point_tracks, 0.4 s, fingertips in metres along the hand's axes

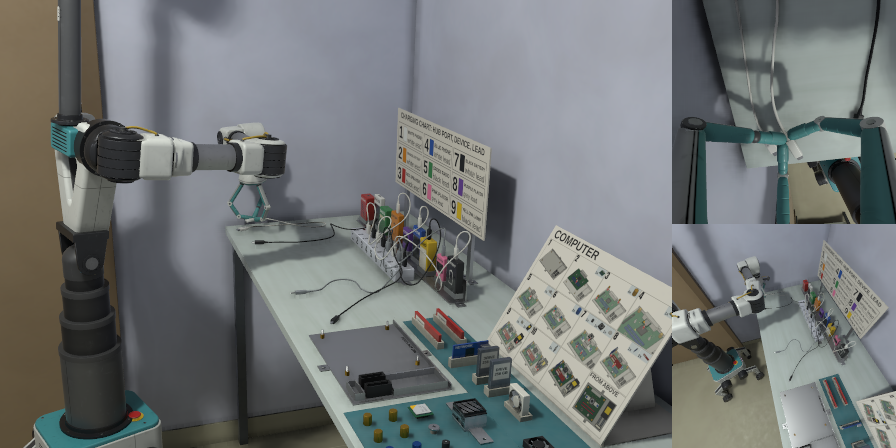R -259 8 2472, -1 95 31, -34 29 -89, 3, tips 0 -3 165, 11 5 167, -8 3 167. Base. Camera 796, 1 -95 -31
0: (251.9, 188.9, 2.434)
1: (254.4, 224.5, 2.482)
2: (251.2, 226.7, 2.461)
3 thumb: (0.000, -0.003, 0.165)
4 index: (0.011, 0.005, 0.167)
5 middle: (-0.008, 0.003, 0.167)
base: (0.000, 0.000, 0.000)

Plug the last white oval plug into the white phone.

0: (260.1, 167.3, 2.412)
1: (267.6, 202.7, 2.463)
2: (264.6, 204.9, 2.446)
3 thumb: (0.000, -0.001, 0.165)
4 index: (0.006, 0.003, 0.165)
5 middle: (-0.003, 0.001, 0.164)
